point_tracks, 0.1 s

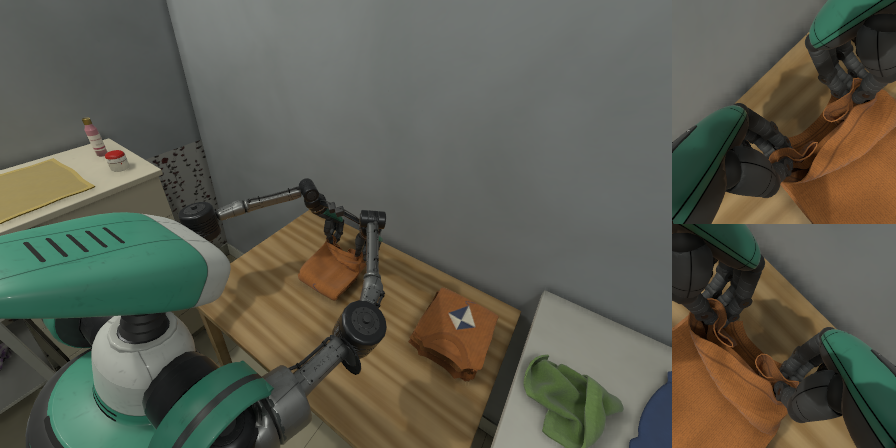R 72 107 1068, -27 84 47, 35 -37 86, 0, tips 16 48 120, 18 61 126, 3 58 124, -13 53 122, -28 56 109. L -17 60 1120, -11 92 39, -77 17 -61, 0, tips 15 -49 120, 21 -59 126, 3 -57 124, -13 -53 122, -27 -55 110. Base. Camera 812, 3 -78 -63
0: (367.8, 224.8, 1.012)
1: (355.7, 256.1, 1.059)
2: (357.4, 253.4, 1.077)
3: (0.016, 0.048, 0.120)
4: (0.018, 0.061, 0.126)
5: (0.003, 0.058, 0.124)
6: (-0.013, 0.053, 0.122)
7: (-0.028, 0.056, 0.109)
10: (333.9, 208.3, 1.074)
11: (328.0, 240.7, 1.114)
12: (332.5, 239.5, 1.126)
13: (0.015, -0.049, 0.120)
14: (0.021, -0.059, 0.126)
15: (0.003, -0.057, 0.124)
16: (-0.013, -0.053, 0.122)
17: (-0.027, -0.055, 0.110)
base: (0.000, 0.000, 0.000)

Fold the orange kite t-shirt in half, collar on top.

0: (368.5, 226.1, 1.013)
1: (356.3, 257.0, 1.063)
2: (358.0, 254.2, 1.080)
3: (0.019, 0.070, 0.108)
4: (0.019, 0.040, 0.117)
5: (0.004, 0.050, 0.121)
10: (333.3, 208.9, 1.077)
11: (328.3, 241.2, 1.118)
12: (332.7, 239.9, 1.130)
13: (0.019, -0.072, 0.107)
14: (0.020, -0.040, 0.117)
15: (0.004, -0.049, 0.120)
